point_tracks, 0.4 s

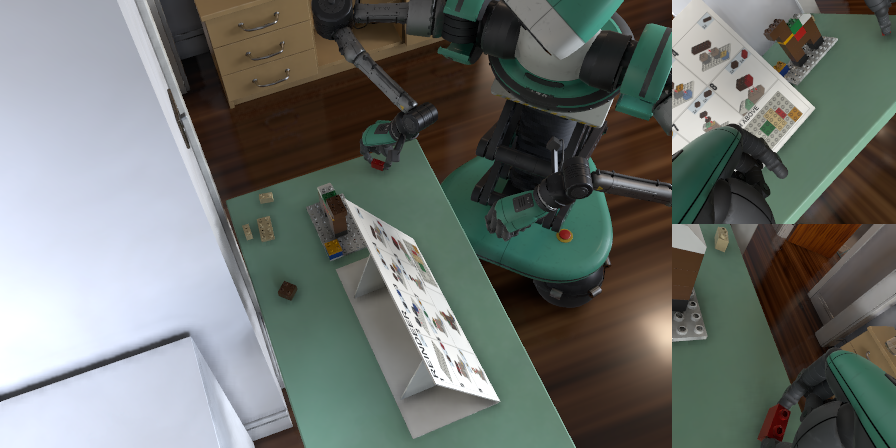R 101 -151 1889, 8 54 84, -89 -34 31, 15, tips 16 24 124, 15 64 125, 7 44 67, -10 40 59, -21 40 54. L 362 8 1647, 5 51 86, 100 -8 -1, 30, tips 15 -16 124, 15 -77 125, 7 -44 74, -10 -40 66, -22 -39 59. Base. Camera 1546, -8 -53 -84
0: (374.5, 129.4, 1.788)
1: (382.9, 163.2, 1.883)
2: (370.1, 158.8, 1.894)
3: (0.016, 0.024, 0.124)
4: (0.015, 0.064, 0.125)
5: (0.007, 0.044, 0.067)
6: (-0.010, 0.040, 0.059)
7: (-0.021, 0.040, 0.054)
10: (514.2, 196.1, 1.545)
11: (517.6, 226.0, 1.647)
12: (494.2, 227.8, 1.648)
13: (0.015, -0.016, 0.124)
14: (0.015, -0.077, 0.125)
15: (0.007, -0.044, 0.074)
16: (-0.010, -0.040, 0.066)
17: (-0.022, -0.039, 0.059)
base: (0.000, 0.000, 0.000)

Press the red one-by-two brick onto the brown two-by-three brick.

0: (368.7, 119.5, 1.717)
1: (375.2, 153.3, 1.816)
2: (366.8, 152.0, 1.820)
3: (0.020, 0.064, 0.107)
4: (0.023, 0.025, 0.104)
5: (0.007, 0.044, 0.063)
6: (-0.010, 0.041, 0.057)
7: (-0.021, 0.041, 0.051)
10: (514.3, 196.0, 1.545)
11: (517.7, 225.9, 1.647)
12: (494.3, 227.7, 1.648)
14: (0.015, -0.078, 0.125)
15: (0.007, -0.044, 0.073)
17: (-0.021, -0.039, 0.059)
